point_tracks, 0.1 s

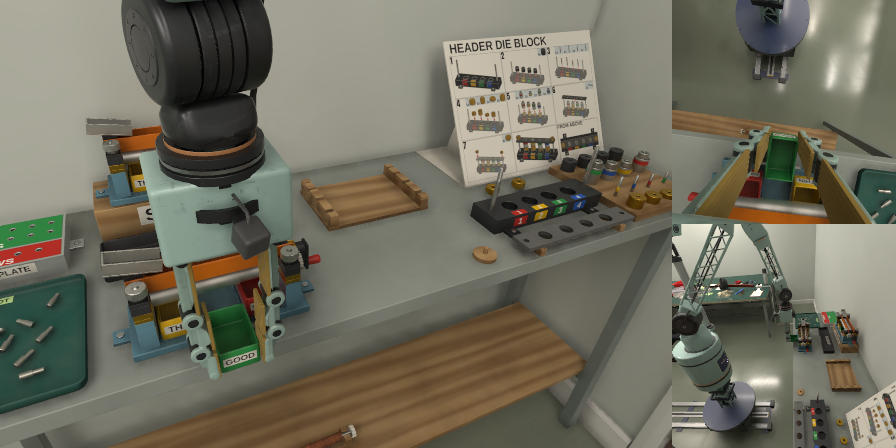R -114 143 535, -3 83 56, -91 21 -36, 49. Base. Camera 472, 3 -83 -56
0: (226.7, 265.2, 0.469)
1: (265.7, 336.6, 0.548)
2: (207.2, 354.6, 0.523)
base: (0.000, 0.000, 0.000)

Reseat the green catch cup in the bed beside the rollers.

0: (225.7, 261.5, 0.473)
1: (262.6, 333.4, 0.552)
2: (208.6, 349.8, 0.529)
